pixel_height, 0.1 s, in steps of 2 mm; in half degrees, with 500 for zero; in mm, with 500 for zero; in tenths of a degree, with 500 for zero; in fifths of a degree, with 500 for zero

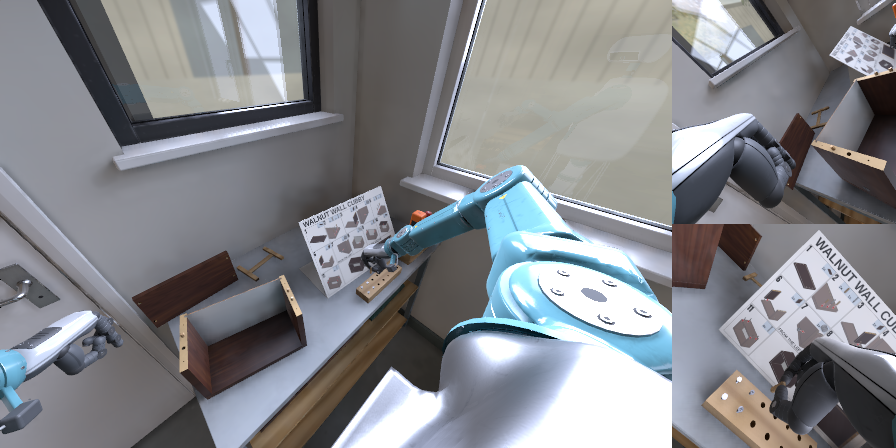R 129 616 554, 0 100 0, -71 0 70, 0, tips 18 36 106, 19 55 108, 7 45 65. L -431 447 212, 5 96 27, 7 27 -96, 0, tips 21 -44 80, 18 -48 125, 6 -44 74. Base. Head -44 37. Camera 1491, 0 59 80, 100 0 0

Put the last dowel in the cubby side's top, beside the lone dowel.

R369269440499498500501t501503499i501497499m500499500 L114342522t500500500i499499500m500500500 B500500500 E501500
